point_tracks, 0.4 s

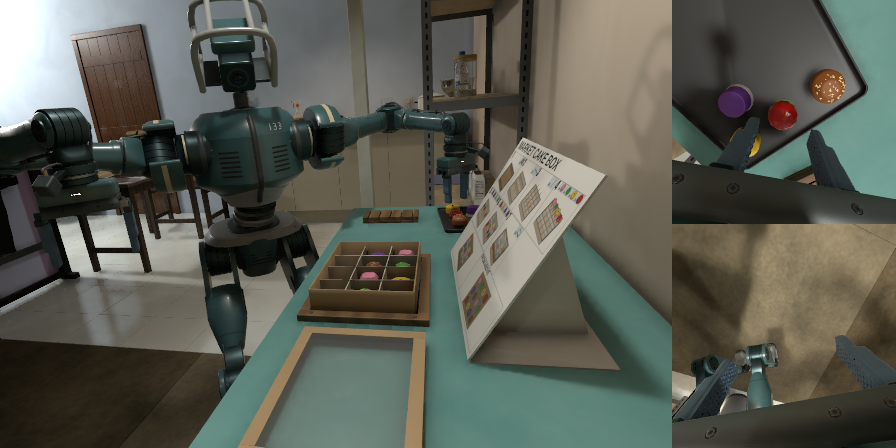R -412 49 687, 9 95 29, -93 18 -32, 110. L 353 -80 1175, 9 95 29, -85 23 -48, 54. Base. Camera 373, -9 -95 -29
0: (76.3, 182.9, 0.652)
1: (136.9, 243.8, 0.707)
2: (52.2, 259.4, 0.666)
10: (454.9, 155.0, 1.140)
11: (446.1, 198.3, 1.157)
12: (463.8, 193.4, 1.193)
base: (0.000, 0.000, 0.000)

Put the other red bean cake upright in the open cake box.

0: (76.3, 182.8, 0.652)
1: (136.8, 243.7, 0.707)
2: (52.1, 259.4, 0.666)
10: (454.9, 167.5, 1.151)
11: (446.9, 210.1, 1.169)
12: (463.0, 205.2, 1.202)
